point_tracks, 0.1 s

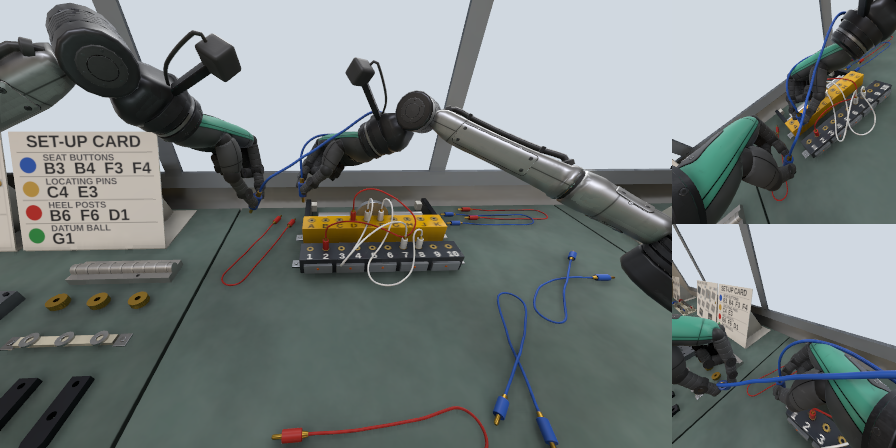R -59 -73 444, -64 75 18, -42 -54 73, 2, tips 15 35 124, 16 59 125, 7 45 63, -10 43 56, -22 42 50. L -129 -48 387, 21 82 54, -20 57 -80, 4, tips 16 -31 124, 16 -56 126, 7 -45 63, -10 -43 56, -22 -42 51. Base. Camera 431, 1 -82 -58
0: (344.8, 130.4, 0.423)
1: (304.9, 186.1, 0.436)
2: (301.0, 181.1, 0.452)
3: (0.015, 0.035, 0.124)
4: (0.016, 0.059, 0.125)
5: (0.007, 0.045, 0.063)
6: (-0.010, 0.043, 0.056)
7: (-0.022, 0.042, 0.050)
10: (220.3, 114.5, 0.322)
11: (251.4, 197.1, 0.377)
12: (258.3, 190.0, 0.396)
13: (0.016, -0.031, 0.124)
14: (0.016, -0.056, 0.126)
15: (0.007, -0.045, 0.063)
16: (-0.010, -0.043, 0.056)
17: (-0.022, -0.042, 0.051)
base: (0.000, 0.000, 0.000)

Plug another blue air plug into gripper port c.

0: (343.4, 149.3, 0.467)
1: (308.1, 199.8, 0.482)
2: (304.7, 195.3, 0.497)
3: (0.017, 0.052, 0.119)
4: (0.019, 0.043, 0.120)
5: (0.006, 0.045, 0.063)
10: (209.2, 127.4, 0.351)
11: (256.8, 196.7, 0.401)
12: (260.9, 191.0, 0.417)
13: (0.018, -0.047, 0.119)
14: (0.019, -0.039, 0.119)
15: (0.006, -0.045, 0.063)
17: (-0.021, -0.042, 0.051)
